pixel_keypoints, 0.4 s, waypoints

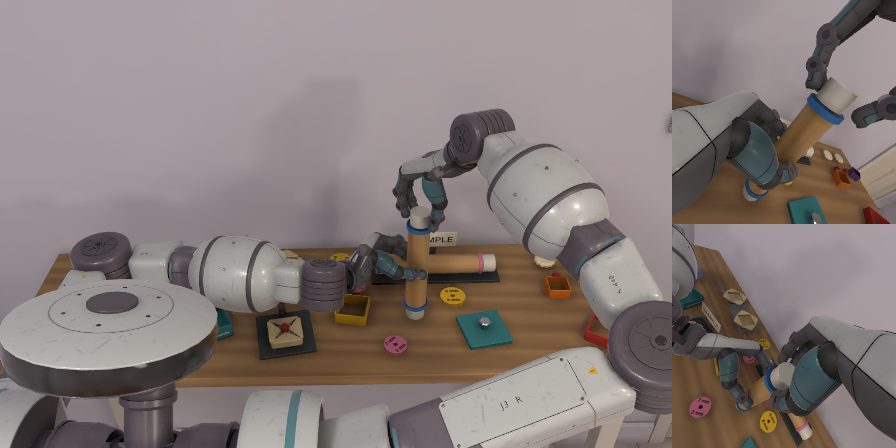R 169 -17 1274, 4 80 60, -57 -47 67, 46, tips 21 25 153, 33 91 155, 9 91 154. L 166 85 1352, 90 26 36, 15 59 -79, 36, tips 22 -29 153, 33 -85 154, 9 -86 154. Camera 1015, -3 -81 -59

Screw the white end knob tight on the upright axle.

R587407502602488514566482489t500500500i500500500m500500500 L527540502580570506575551497t502463488i498520494m500518494
